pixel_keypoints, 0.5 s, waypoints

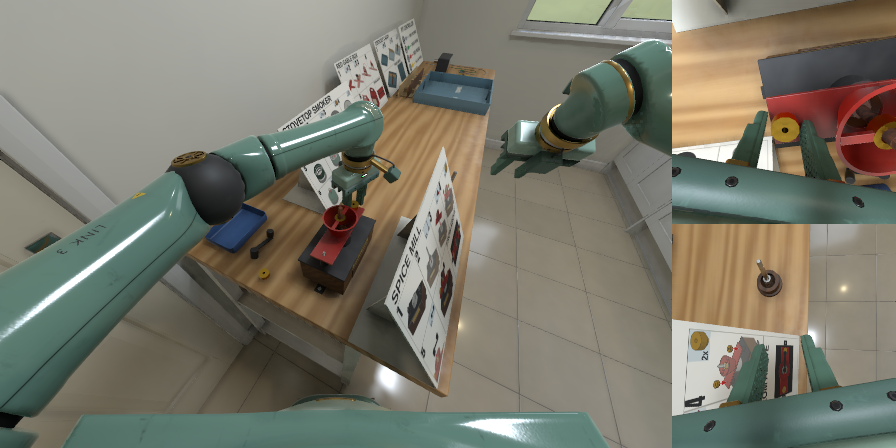R 360 -113 468, 12 22 97, 97 17 -16, 36. L 46 -52 583, 0 65 76, -75 50 -43, 35. Base. Head 0 49. Camera 1407, 0 -65 -76

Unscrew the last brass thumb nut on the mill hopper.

R717367500 L520412499507472513527467487 B500500500 E501500
